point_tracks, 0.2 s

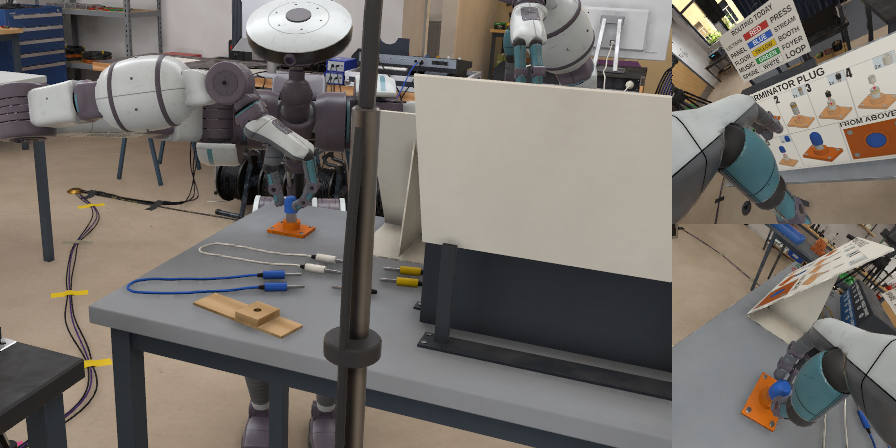R -89 -50 1542, -2 95 32, 94 13 -31, 22, tips 21 35 153, 34 78 155, 9 75 155. L 359 -264 1543, -3 95 31, 0 -31 95, 119, tips 22 14 152, 30 -130 154, 6 -130 154. Base. Camera 515, 3 -95 -32
0: (290.1, 137.8, 1.504)
1: (280.2, 196.4, 1.549)
2: (299.7, 198.8, 1.536)
3: (0.021, 0.035, 0.153)
4: (0.034, 0.078, 0.155)
5: (0.009, 0.075, 0.155)
10: (523.6, 26.5, 1.506)
11: (509.4, 84.0, 1.609)
12: (525.3, 94.4, 1.477)
13: (0.022, 0.014, 0.152)
14: (0.030, -0.130, 0.154)
15: (0.006, -0.130, 0.154)
base: (0.000, 0.000, 0.000)

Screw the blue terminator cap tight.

0: (290.1, 138.1, 1.504)
1: (284.4, 197.1, 1.546)
2: (295.3, 198.5, 1.539)
3: (0.023, 0.056, 0.148)
4: (0.032, 0.067, 0.152)
5: (0.008, 0.069, 0.152)
10: (523.6, 26.4, 1.506)
11: (509.4, 84.0, 1.609)
12: (525.3, 94.4, 1.477)
